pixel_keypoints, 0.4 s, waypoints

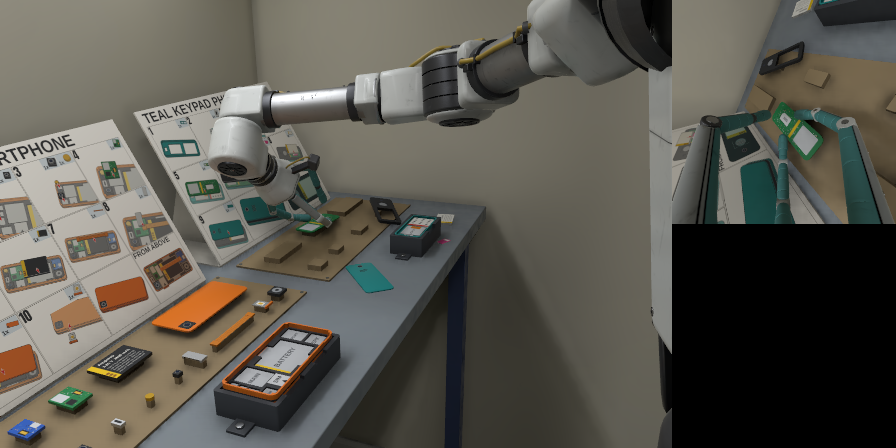R -36 -21 1244, 43 34 84, -29 93 -23, 41, tips 0 -29 200, 23 11 202, -23 11 202. Base. Camera 431, -4 -94 -33

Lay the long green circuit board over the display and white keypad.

R454430490486452490480483493t500501500i492499499m508499498 B500499500
